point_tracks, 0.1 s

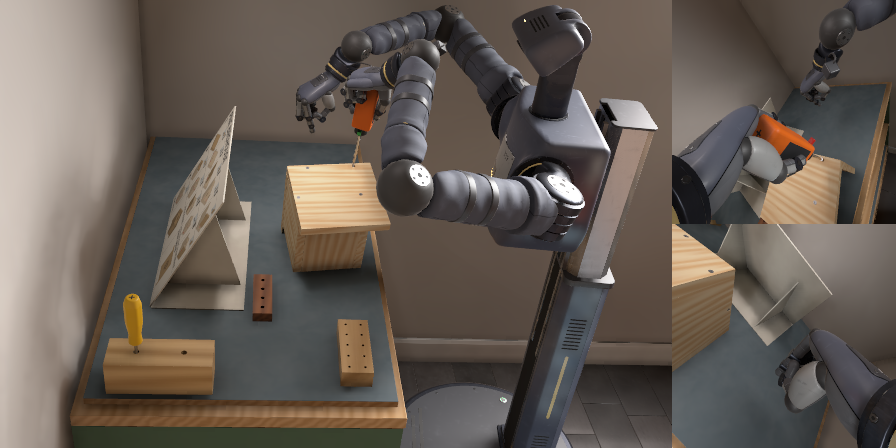R -57 -234 1942, -8 83 55, -92 15 -36, 0, tips 21 44 80, 17 48 124, 7 43 74, -10 40 66, -22 39 59. L 57 -239 1686, -16 70 70, 76 54 -36, 33, tips 29 -21 123, 21 -73 125, 5 -66 123, -10 -43 56, -22 -42 51. Base. Camera 1093, 8 -83 -55
0: (314.7, 81.2, 1.876)
1: (315.5, 126.4, 1.946)
2: (307.8, 127.3, 1.939)
3: (0.021, 0.044, 0.080)
4: (0.017, 0.048, 0.124)
5: (0.007, 0.043, 0.074)
6: (-0.010, 0.040, 0.066)
7: (-0.022, 0.039, 0.059)
10: (373.4, 62.6, 1.602)
11: (371.9, 116.4, 1.676)
12: (352.5, 104.0, 1.695)
13: (0.029, -0.021, 0.123)
14: (0.021, -0.073, 0.125)
15: (0.005, -0.066, 0.123)
16: (-0.010, -0.043, 0.056)
17: (-0.022, -0.042, 0.051)
base: (0.000, 0.000, 0.000)

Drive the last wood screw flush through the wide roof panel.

0: (313.3, 81.6, 1.879)
1: (314.2, 126.7, 1.949)
2: (306.6, 127.7, 1.941)
3: (0.021, 0.045, 0.080)
4: (0.017, 0.047, 0.125)
10: (370.3, 69.4, 1.617)
11: (366.9, 121.4, 1.691)
12: (353.1, 112.7, 1.706)
13: (0.020, -0.055, 0.113)
14: (0.022, -0.054, 0.121)
15: (0.005, -0.054, 0.119)
16: (-0.011, -0.042, 0.056)
